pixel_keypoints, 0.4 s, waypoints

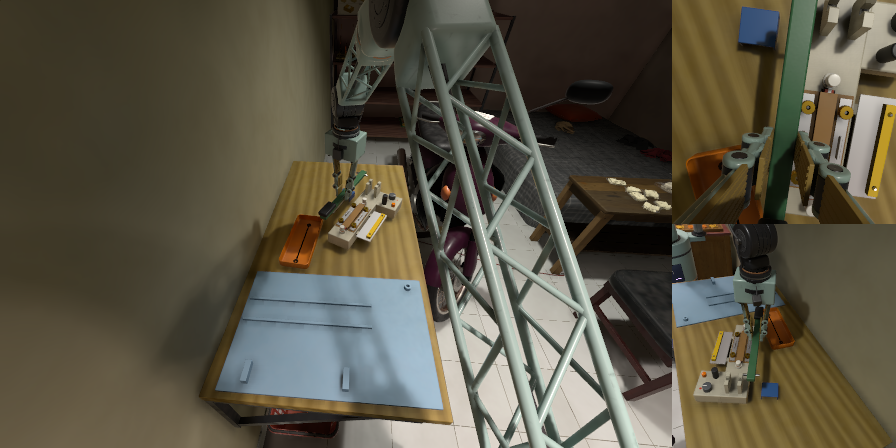R 30 -126 1037, -1 72 69, 87 35 -35, 25. Camera 760, 0 -74 -68

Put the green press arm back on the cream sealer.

R521417484517457479522459487
